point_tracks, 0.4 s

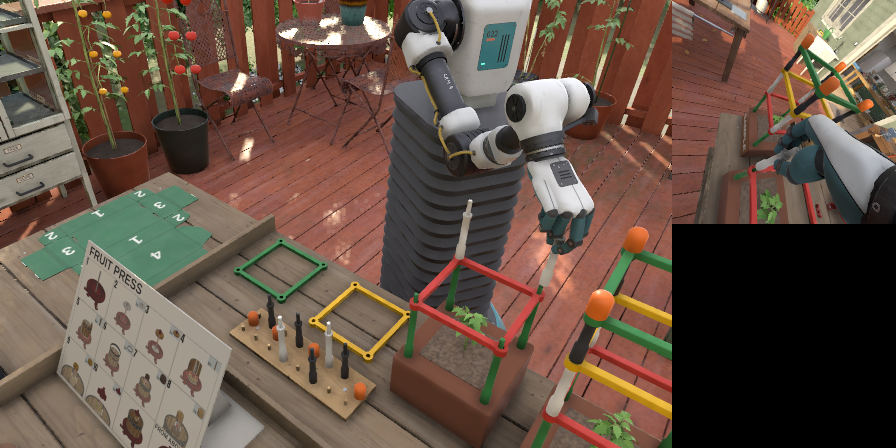R 359 28 808, 0 82 57, 35 53 -77, 5, tips 15 38 125, 24 58 125, 6 58 125, -10 43 56, -22 41 51. Base. Camera 869, 0 -81 -59
0: (576.1, 175.5, 0.739)
1: (550.7, 235.8, 0.818)
2: (561.4, 244.5, 0.798)
3: (0.015, 0.038, 0.125)
4: (0.024, 0.058, 0.125)
5: (0.006, 0.058, 0.125)
6: (-0.010, 0.043, 0.056)
7: (-0.022, 0.041, 0.051)
base: (0.000, 0.000, 0.000)

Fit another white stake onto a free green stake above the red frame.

0: (574.7, 176.8, 0.741)
1: (550.6, 237.8, 0.818)
2: (559.0, 244.7, 0.802)
3: (0.016, 0.049, 0.121)
4: (0.023, 0.051, 0.123)
5: (0.006, 0.053, 0.123)
6: (-0.011, 0.042, 0.056)
7: (-0.021, 0.041, 0.051)
